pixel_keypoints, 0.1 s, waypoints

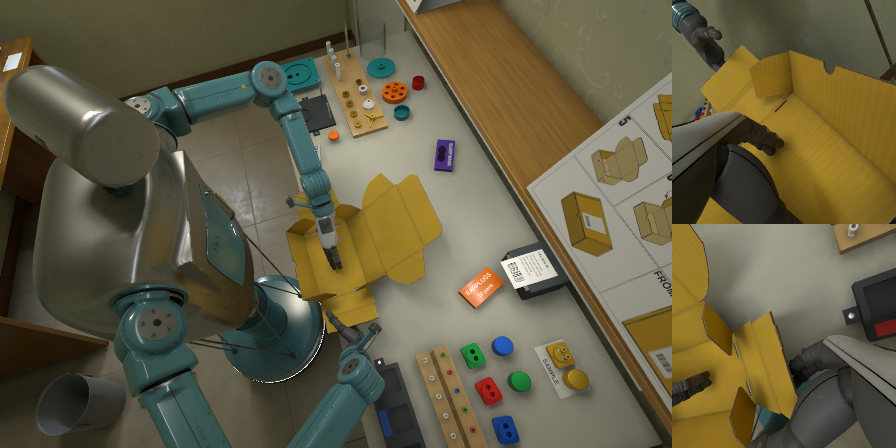R 9 240 878, -52 -48 71, 51 49 71, 69, tips 15 5 125, 21 89 125, 4 89 125. L -16 75 1072, 14 47 87, -25 -83 49, 96, tips 15 10 122, 21 -106 124, 4 -107 125. Base. Camera 993, -13 -45 -88

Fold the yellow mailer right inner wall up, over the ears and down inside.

R531697501493634497512651504t500500500i500498500m500500500 L488511507489513505499560511t501496501i500500500m498502501
